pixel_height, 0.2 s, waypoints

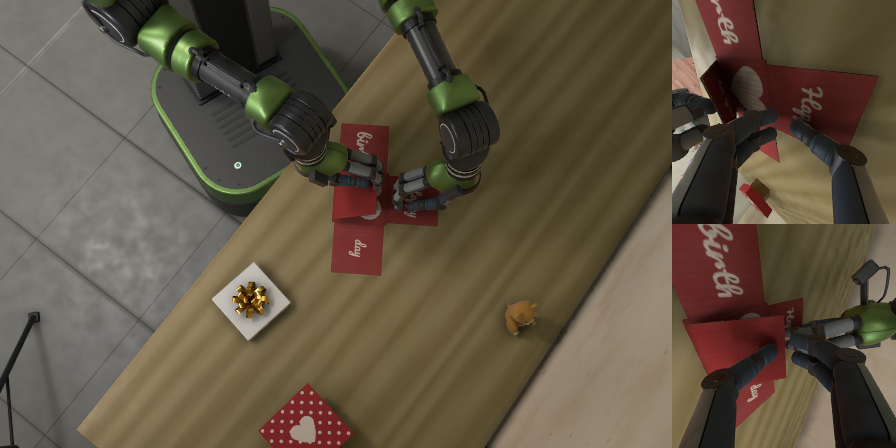R 67 1211 394, 72 68 -11, 69 -73 1, 13, tips 0 -15 145, 12 15 146, -12 15 146. L 140 1256 368, -59 79 -17, 81 55 -21, 13, tips 0 15 145, 12 -15 146, -12 -15 146. Base. Camera 1281, 1 97 25, 100 -1 0

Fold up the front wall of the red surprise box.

R373186039508500497502t500498501i500501500m500501500 L407202018500500500527t500526505i500499501m500499501 B500500500
